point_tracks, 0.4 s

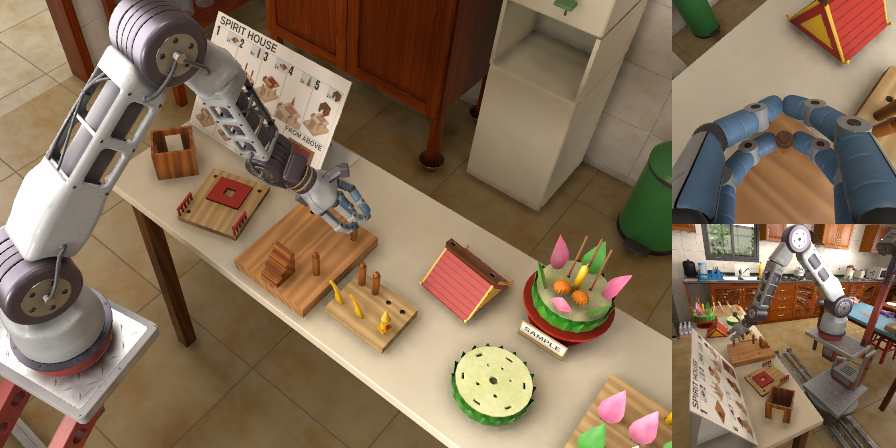R 48 -17 1426, 71 45 54, 0 77 -64, 0, tips 18 -7 146, 18 6 146, -18 14 147, -18 -14 147. Base. Camera 1997, 1 -64 -77
0: (316.9, 187.9, 1.361)
1: (357.5, 211.5, 1.433)
2: (357.7, 218.7, 1.420)
3: (0.018, -0.007, 0.146)
4: (0.018, 0.006, 0.146)
5: (-0.018, 0.014, 0.147)
6: (-0.018, -0.014, 0.147)
base: (0.000, 0.000, 0.000)

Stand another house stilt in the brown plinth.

0: (316.9, 191.0, 1.368)
1: (357.3, 214.3, 1.440)
2: (357.5, 221.5, 1.427)
3: (0.018, -0.005, 0.145)
4: (0.018, 0.003, 0.145)
5: (-0.018, 0.007, 0.145)
6: (-0.018, -0.007, 0.145)
